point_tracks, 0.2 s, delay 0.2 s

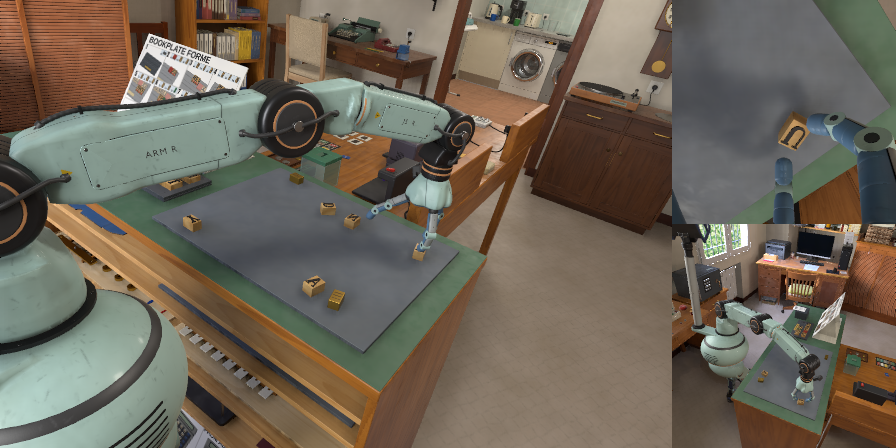R 178 28 975, -14 85 51, 93 30 -23, 101, tips 0 -111 126, 28 16 147, -28 16 147. Base. Camera 1412, 14 -85 -51
0: (430.0, 187.3, 0.914)
1: (389.8, 227.6, 0.989)
2: (443.3, 244.4, 0.961)
3: (0.000, -0.111, 0.126)
4: (0.028, 0.016, 0.147)
5: (-0.028, 0.016, 0.147)
base: (0.000, 0.000, 0.000)

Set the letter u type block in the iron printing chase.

0: (426.7, 197.1, 0.924)
1: (387.2, 236.2, 1.000)
2: (440.0, 253.2, 0.971)
5: (-0.027, 0.016, 0.147)
